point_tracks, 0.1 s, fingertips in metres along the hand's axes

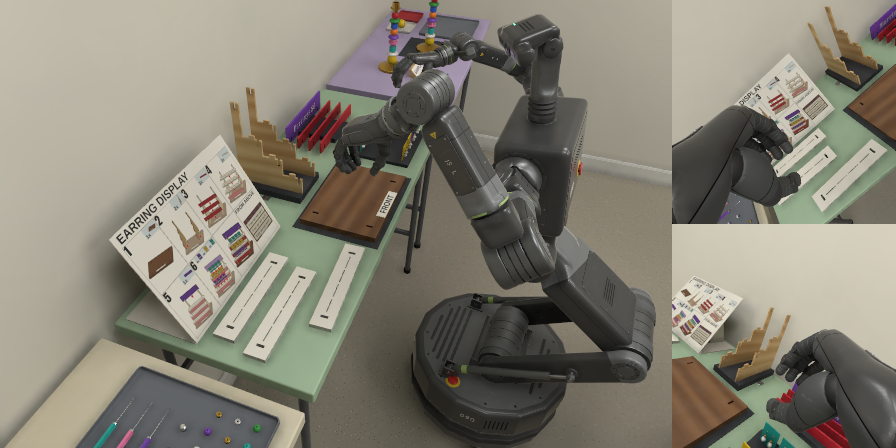R 205 -406 1586, -50 85 19, -82 -39 -41, 29, tips 15 25 124, 21 69 126, 4 69 126, -12 70 122, -27 72 109. L 55 -111 1011, -2 70 71, 84 40 -37, 24, tips 15 -27 124, 21 -66 125, 4 -66 125, -12 -67 122, -28 -69 109. Base. Camera 977, 0 -75 -66
0: (425.6, 49.8, 1.564)
1: (410.4, 90.5, 1.596)
2: (397.7, 82.2, 1.576)
3 thumb: (0.015, 0.025, 0.124)
4 index: (0.021, 0.069, 0.126)
5 middle: (0.004, 0.069, 0.126)
6 ring: (-0.012, 0.070, 0.122)
7 little: (-0.027, 0.072, 0.109)
10: (368.2, 110.5, 0.925)
11: (373.9, 168.6, 1.003)
12: (354.0, 160.3, 1.019)
13 thumb: (0.015, -0.027, 0.124)
14 index: (0.021, -0.066, 0.125)
15 middle: (0.004, -0.066, 0.125)
16 ring: (-0.012, -0.067, 0.122)
17 little: (-0.028, -0.069, 0.109)
base: (0.000, 0.000, 0.000)

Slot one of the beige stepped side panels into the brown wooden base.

0: (425.5, 49.9, 1.564)
1: (410.4, 90.7, 1.596)
2: (397.5, 82.3, 1.576)
4 index: (0.021, 0.070, 0.125)
6 ring: (-0.012, 0.069, 0.122)
10: (346.9, 131.3, 0.937)
11: (352.0, 186.1, 1.017)
12: (333.9, 175.5, 1.035)
13 thumb: (0.015, -0.027, 0.125)
15 middle: (0.004, -0.067, 0.125)
17 little: (-0.027, -0.069, 0.109)
